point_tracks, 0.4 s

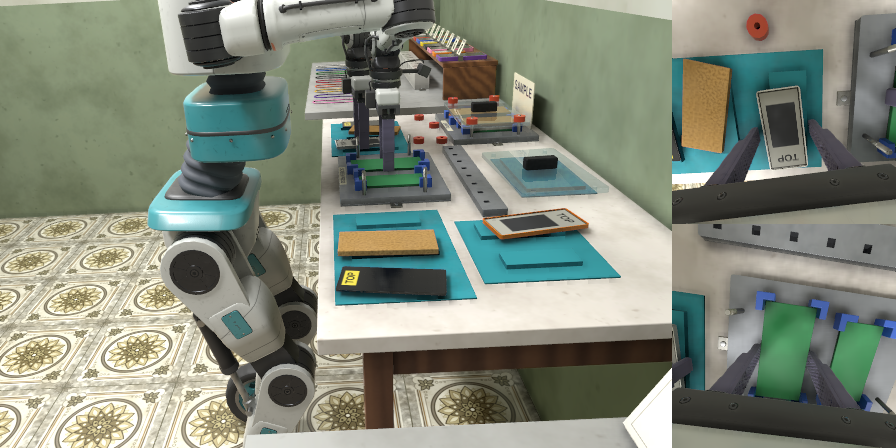R 116 -145 1352, 5 92 40, 1 40 -92, 76. L 67 -219 1540, 5 92 40, 10 39 -91, 80. Base. Camera 437, -5 -92 -40
0: (385.3, 106.3, 1.304)
1: (384.1, 152.8, 1.396)
2: (387.9, 165.4, 1.308)
10: (359.4, 91.7, 1.492)
11: (363.6, 143.5, 1.494)
12: (358.1, 133.4, 1.586)
base: (0.000, 0.000, 0.000)

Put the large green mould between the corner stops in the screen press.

0: (385.2, 106.3, 1.304)
1: (383.8, 152.0, 1.402)
2: (388.0, 166.3, 1.302)
10: (359.3, 91.6, 1.492)
11: (363.0, 142.4, 1.503)
12: (358.5, 134.2, 1.577)
